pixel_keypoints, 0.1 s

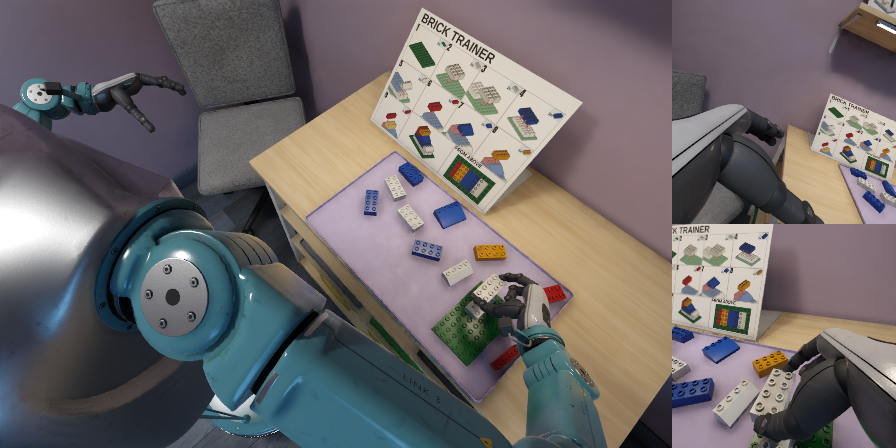R 309 131 675, -38 -9 92, 77 -58 26, 38, tips 16 12 125, 15 84 125, 6 45 63. L -382 -260 758, 87 46 16, -39 86 -34, 96, tips 15 12 123, 21 -106 124, 4 -106 125. Base. Camera 748, -5 -47 -88

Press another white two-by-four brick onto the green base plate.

R723659488656635493670614487t502531494i503468494m500500500 L277282500314354500343297500 B500500500
